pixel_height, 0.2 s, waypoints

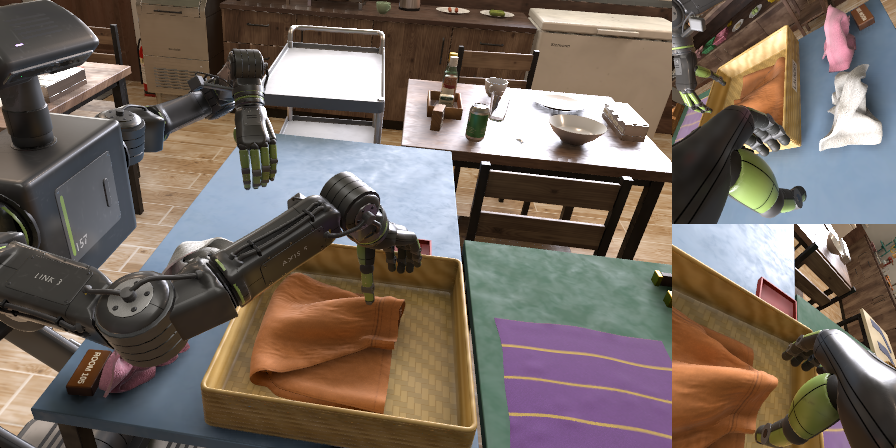R 105 540 712, 16 98 -7, 49 -2 87, 82, tips 15 -2 124, 21 95 125, 4 95 125, -12 96 121, -28 95 107. L -157 498 993, 0 100 1, -26 -1 97, 52, tips 15 -14 124, 21 -80 125, 4 -80 125, -12 -81 122, -28 -83 109. Base. Camera 667, 3 52 85, 100 -5 0

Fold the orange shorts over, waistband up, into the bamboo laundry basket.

R386285111497485497499t500501500i500499500m500499500r500500500l500499501 L247175169500500500499t500500500i500500500m500500500r500500500l500500500
